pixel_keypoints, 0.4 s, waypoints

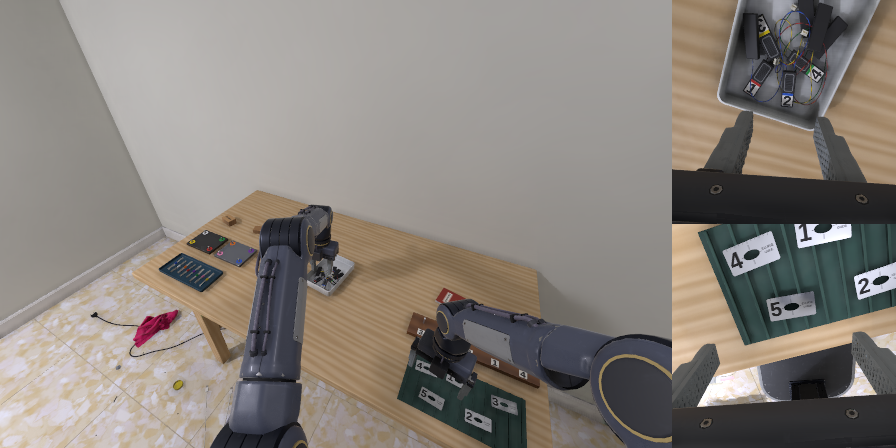R 237 361 661, 0 81 59, 79 36 -50, 110. L -50 156 979, 0 80 60, 94 19 -27, 50. Camera 1602, 0 -81 -59

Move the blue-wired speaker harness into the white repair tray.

R610684500573701500626753500 L467503441486552437453540453
